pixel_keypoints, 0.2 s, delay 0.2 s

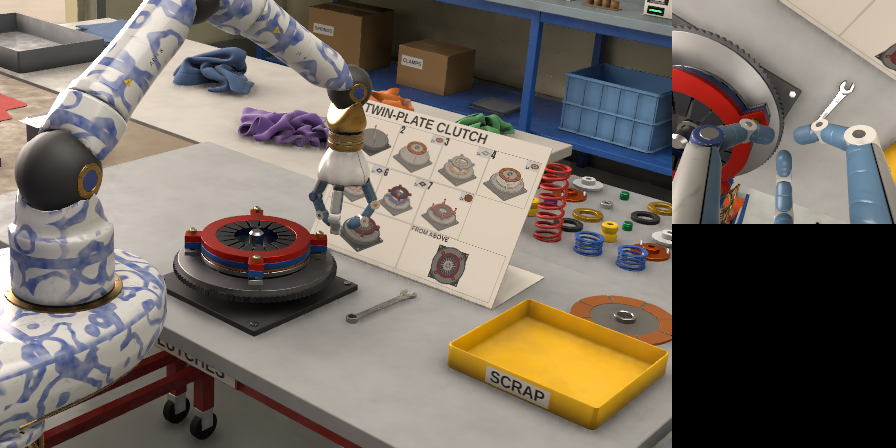R 7 9 1843, -6 92 38, 75 29 -59, 24, tips 0 -20 132, 17 10 133, -18 10 133. Base. Camera 822, 6 -93 -37

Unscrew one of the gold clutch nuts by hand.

R496400504492490509491506498t500500500i500500500m500501500 B500500500
